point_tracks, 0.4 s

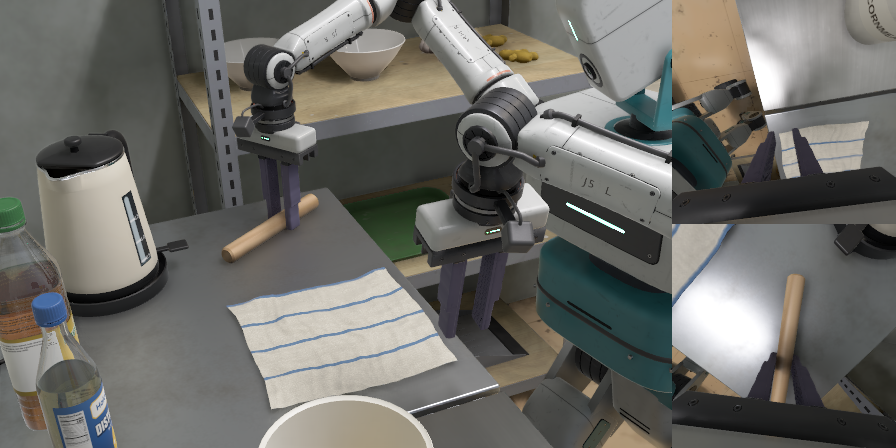R -87 -10 1357, 5 88 48, -80 -25 54, 27. L 146 109 928, -2 77 64, -94 20 -26, 31. Base. Camera 651, -5 -88 -48
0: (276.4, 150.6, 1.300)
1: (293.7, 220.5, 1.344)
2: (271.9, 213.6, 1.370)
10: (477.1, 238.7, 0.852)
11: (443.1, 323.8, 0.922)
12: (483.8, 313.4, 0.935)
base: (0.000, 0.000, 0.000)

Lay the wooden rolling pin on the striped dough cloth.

0: (275.4, 139.0, 1.290)
1: (291.0, 209.2, 1.337)
2: (272.6, 203.5, 1.359)
